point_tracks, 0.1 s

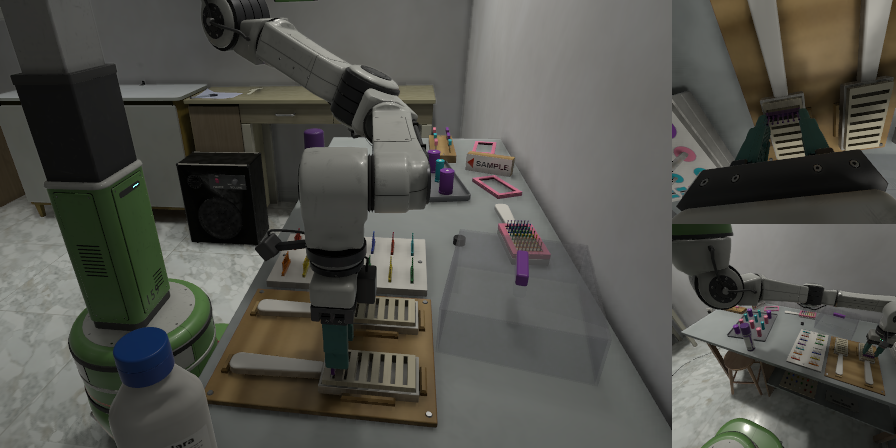R 5 156 588, 3 89 45, 15 -45 88, 42. Base. Camera 1314, -3 -89 -45
0: (335.9, 264.4, 0.534)
1: (335.3, 360.7, 0.561)
2: (342.0, 328.0, 0.616)
base: (0.000, 0.000, 0.000)

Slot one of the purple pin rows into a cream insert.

0: (335.2, 266.0, 0.536)
1: (334.9, 360.9, 0.564)
2: (341.3, 330.3, 0.615)
